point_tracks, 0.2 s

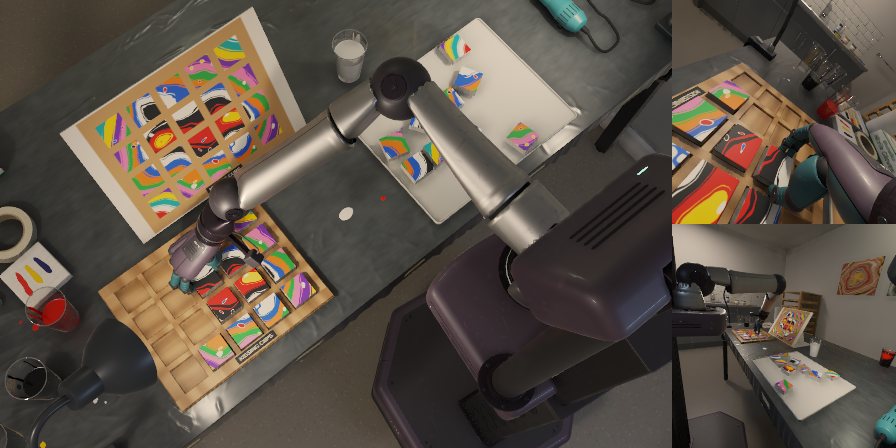R -261 101 1468, 0 33 94, -79 58 -20, 45, tips 14 16 124, 23 76 125, 6 76 125, -10 42 56, -22 42 51. Base. Camera 1448, 0 -34 -94
0: (189.9, 257.2, 1.355)
1: (215.1, 265.1, 1.475)
2: (187.4, 284.8, 1.462)
3: (0.014, 0.016, 0.124)
4: (0.023, 0.076, 0.125)
5: (0.006, 0.076, 0.125)
6: (-0.010, 0.042, 0.056)
7: (-0.022, 0.042, 0.051)
base: (0.000, 0.000, 0.000)

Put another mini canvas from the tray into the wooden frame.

0: (189.9, 257.2, 1.355)
1: (216.6, 264.0, 1.476)
2: (185.8, 285.9, 1.461)
3: (0.013, 0.010, 0.123)
4: (0.023, 0.083, 0.125)
5: (0.006, 0.081, 0.125)
6: (-0.010, 0.043, 0.056)
